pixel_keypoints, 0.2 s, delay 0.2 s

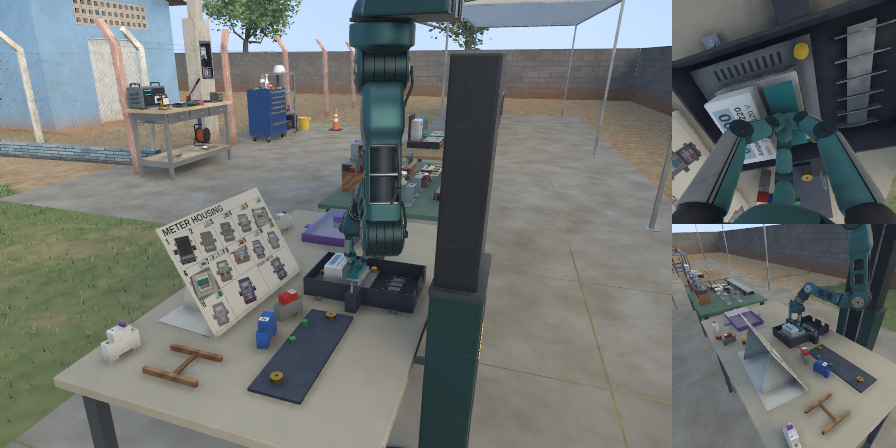R 58 113 1356, 0 94 35, 42 32 -85, 0, tips 0 -5 152, 5 3 152, -5 3 152. Base. Camera 646, 0 -94 -34

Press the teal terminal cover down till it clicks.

R519496498512544518525561477t500539464i456474444m544475445 B500500500
